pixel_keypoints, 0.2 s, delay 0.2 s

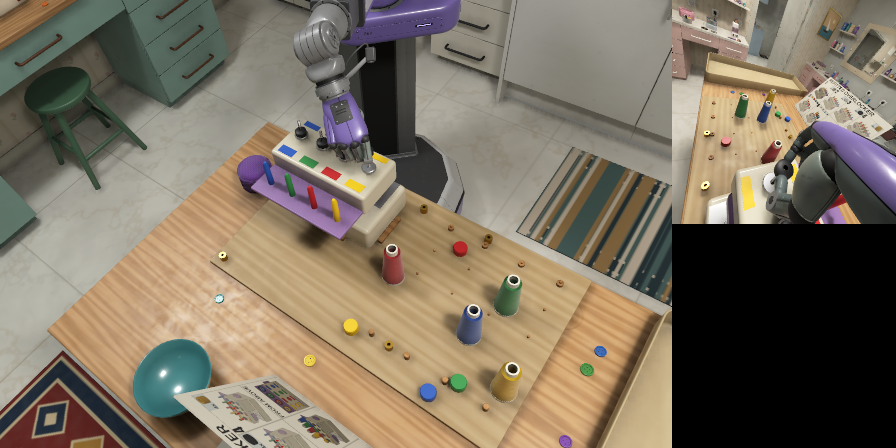R 62 -137 1060, 32 51 80, 17 80 -58, 4, tips 18 30 104, 18 64 105, 7 33 78, -8 30 71, -18 31 63. Base. Camera 1037, -11 -57 -81

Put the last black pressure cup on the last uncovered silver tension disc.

R512338505529394503531403506t500501499i501497499m500500500r500500499l501500501
